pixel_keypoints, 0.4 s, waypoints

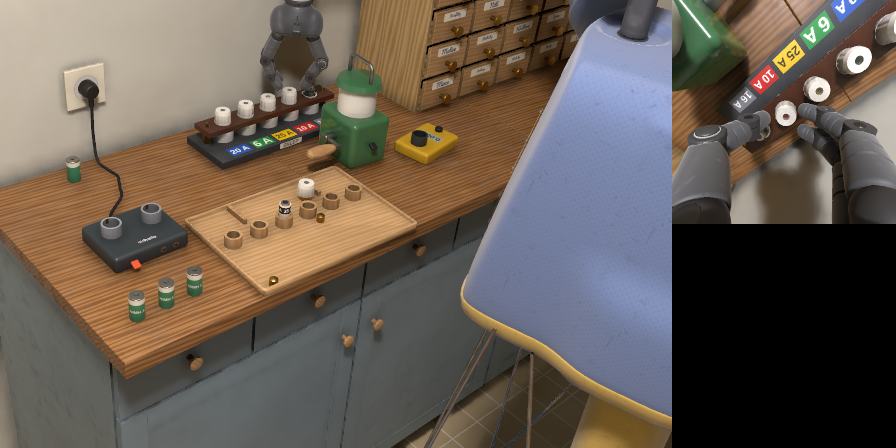R -96 -316 1910, -10 81 57, -99 -11 -3, 36, tips 0 -30 177, 15 28 178, -15 30 178. Camera 1817, 9 -82 -57

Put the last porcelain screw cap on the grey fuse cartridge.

R461215474471292482445297468t500500500i500503500m500500500
